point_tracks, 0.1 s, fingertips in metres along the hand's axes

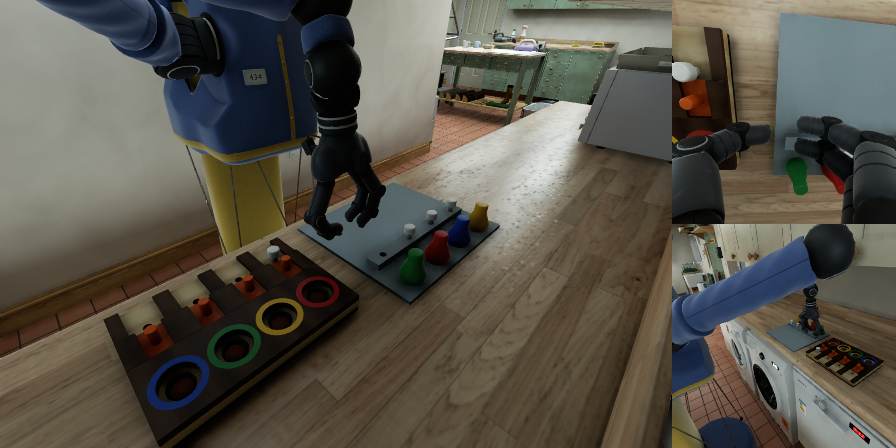R 20 6 594, 9 84 53, 72 -43 55, 28, tips 0 -26 159, 15 24 160, -15 24 160. Camera 1310, 1 -84 -54
0: (340.6, 164.9, 0.530)
1: (336.9, 232.0, 0.581)
2: (355.1, 220.7, 0.607)
3 thumb: (0.000, -0.026, 0.159)
4 index: (0.015, 0.024, 0.160)
5 middle: (-0.015, 0.024, 0.160)

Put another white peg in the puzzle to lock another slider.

0: (370.4, 161.0, 0.544)
1: (364.7, 226.9, 0.595)
2: (381.5, 215.8, 0.621)
